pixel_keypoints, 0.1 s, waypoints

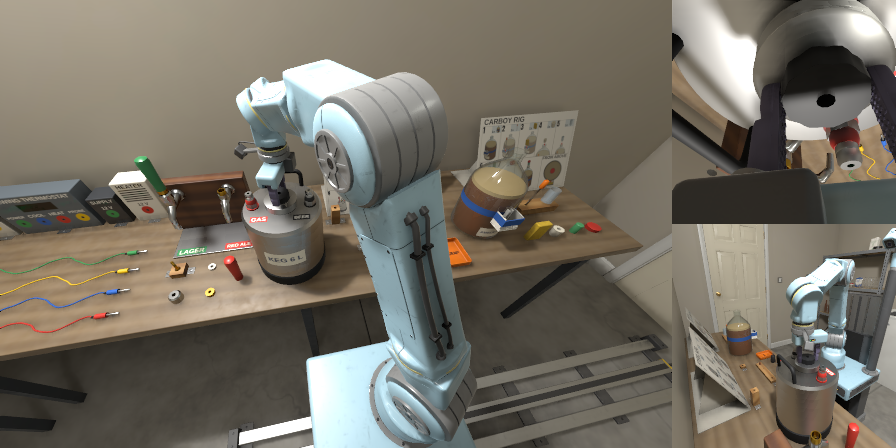R -138 -92 592, 0 69 73, -11 72 -68, 47. Camera 633, 0 -68 -73

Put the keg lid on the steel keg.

R439379497453436491442455505
